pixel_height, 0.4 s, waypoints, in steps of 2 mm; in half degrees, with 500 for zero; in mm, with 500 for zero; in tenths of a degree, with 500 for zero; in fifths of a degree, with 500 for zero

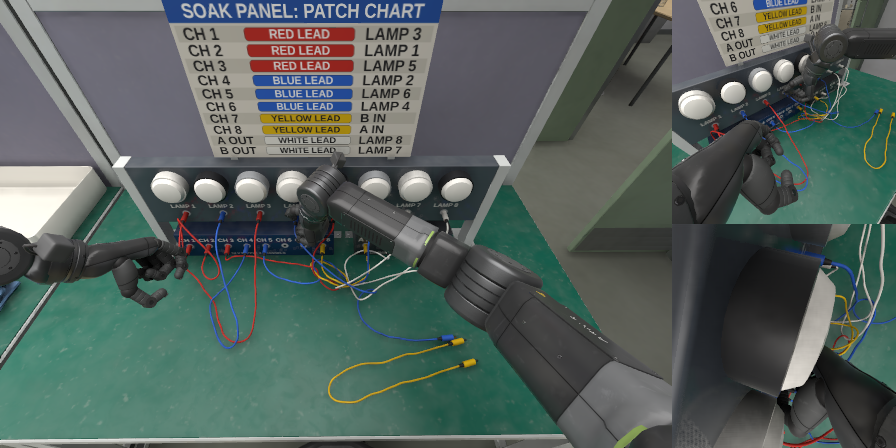R -102 544 513, -74 51 44, 56 83 -2, 0, tips 18 36 106, 18 56 108, 6 45 63, -10 44 55, -22 42 51. L -271 457 277, 46 86 -20, -31 -6 -95, 13, tips 17 -27 106, 17 -67 108, 6 -44 74, -10 -40 66, -22 -39 60. Base. Head 0 47. Camera 1485, 0 73 68, 100 0 0

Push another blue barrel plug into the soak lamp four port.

R293220471501500500500t503520488i504481487m500500500r500500500l500500500 L174287514500500500501t500500500i500500500m500500499r500500499l500500500 B500500500
